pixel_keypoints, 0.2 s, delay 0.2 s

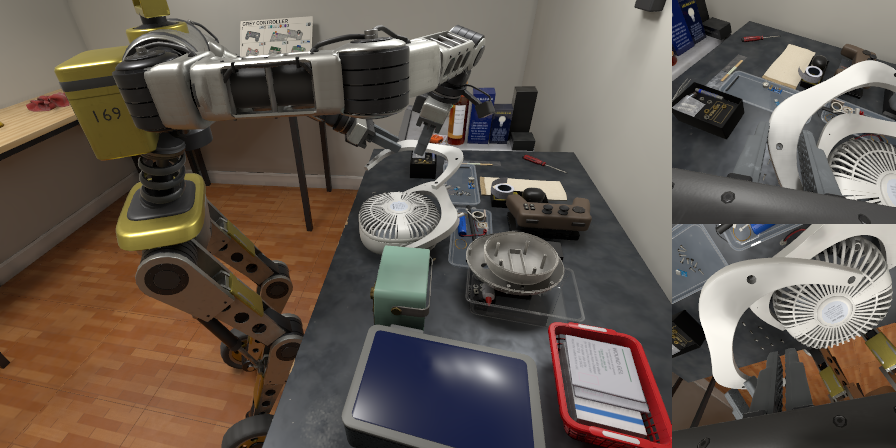R 182 -163 790, -17 67 72, -41 62 -67, 5. L 141 -196 902, 88 36 30, 1 64 -77, 31. Base. Camera 1271, -8 -82 -57

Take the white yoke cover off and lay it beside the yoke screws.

R600329593575398567576404571 L508352530546389569538380559 B500500500
